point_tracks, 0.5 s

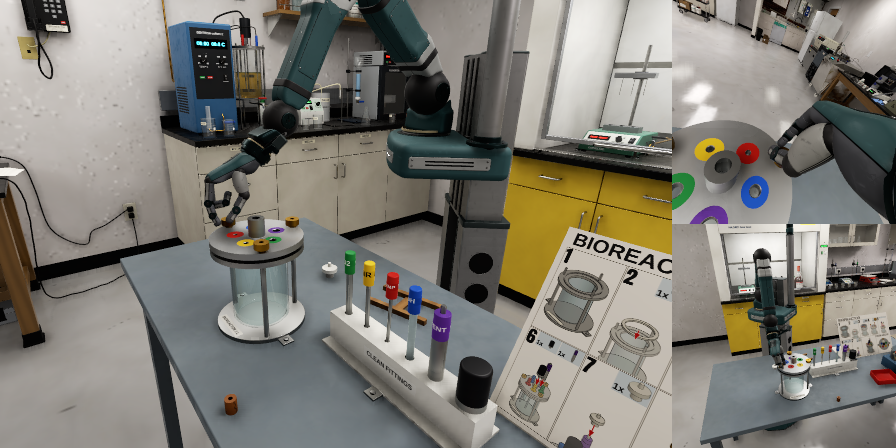R -220 -10 797, 1 100 3, -98 2 -21, 0, tips 24 40 119, 15 63 125, 7 43 69. Base. Camera 478, 1 -94 -35
0: (223.7, 158.1, 0.794)
1: (230.1, 218.2, 0.799)
2: (219.7, 218.3, 0.795)
3: (0.024, 0.040, 0.119)
4: (0.015, 0.063, 0.125)
5: (0.007, 0.043, 0.069)
base: (0.000, 0.000, 0.000)

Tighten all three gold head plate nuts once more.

0: (225.5, 159.5, 0.798)
1: (238.4, 219.1, 0.806)
2: (215.4, 219.6, 0.797)
3: (0.015, 0.020, 0.123)
4: (0.015, 0.076, 0.127)
5: (0.006, 0.043, 0.073)
base: (0.000, 0.000, -0.001)
